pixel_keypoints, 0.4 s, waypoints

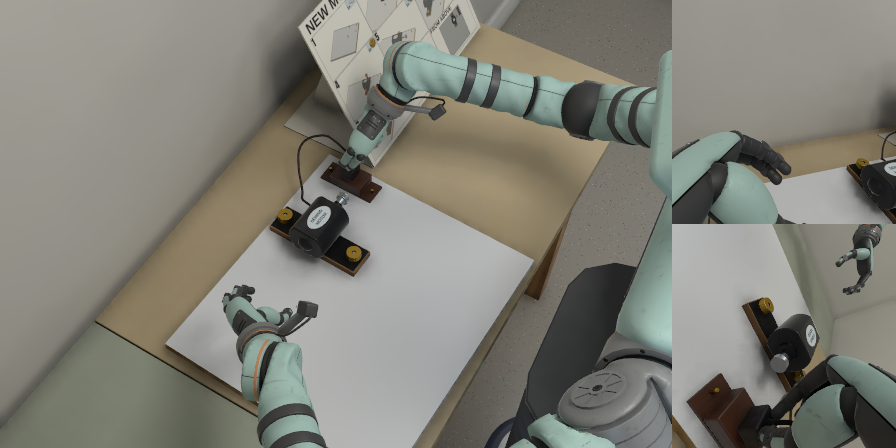R 29 -104 1620, -27 41 87, -55 68 -49, 3, tips 13 27 104, 13 49 104, 5 37 62. L -99 114 1370, 34 -11 93, 88 40 -28, 50, tips 13 -8 104, 18 -70 105, 4 -71 105. Base. Camera 1336, 0 -58 -82

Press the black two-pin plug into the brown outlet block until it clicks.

R536347496521390498509410495t500496500i499514502m500500499 L392640502451632501407600502t500500500i500500500m500500500 B500500500
